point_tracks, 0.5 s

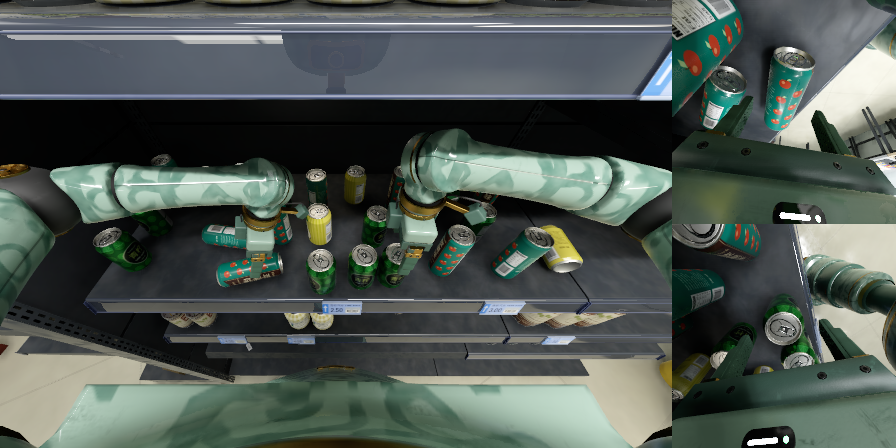R 135 49 463, 0 64 77, -9 77 -64, 93. L -186 73 515, -33 67 66, 24 74 -63, 82. Base. Head 0 50. Camera 524, 0 -64 -77
0: (416.9, 206.0, 0.371)
1: (398.0, 225.4, 0.499)
2: (403.2, 271.1, 0.427)
10: (259.7, 219.1, 0.435)
11: (254.5, 274.3, 0.483)
12: (253.7, 237.3, 0.546)
base: (0.000, 0.000, 0.000)
head: (0.001, 0.873)

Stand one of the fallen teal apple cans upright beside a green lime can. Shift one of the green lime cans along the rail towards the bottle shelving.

0: (410.2, 222.3, 0.404)
1: (394.1, 236.6, 0.532)
2: (398.3, 280.9, 0.460)
10: (264.8, 232.7, 0.469)
11: (259.7, 283.1, 0.517)
12: (258.0, 247.4, 0.581)
head: (-0.002, 0.872)
